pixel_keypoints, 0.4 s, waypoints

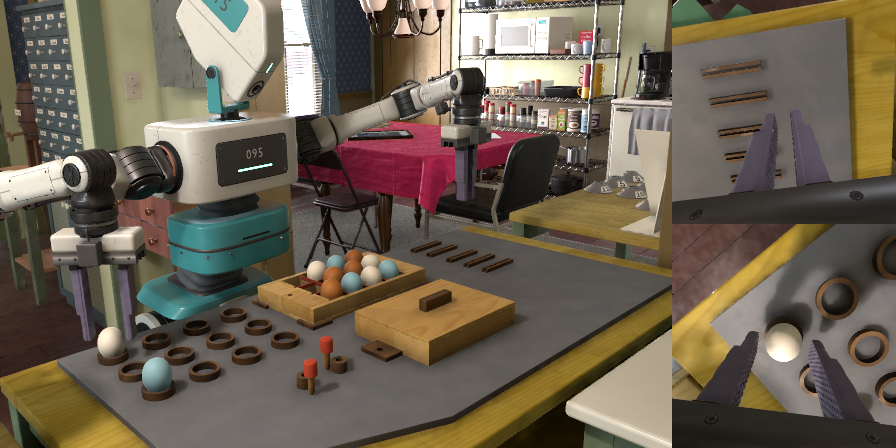R -359 170 1071, 3 96 26, 100 -2 -5, 56. L 303 -69 1575, 4 96 26, 74 -20 64, 16. Base. Camera 494, -3 -96 -26

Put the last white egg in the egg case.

R267560503259666502293666503 L628378500 B500500500
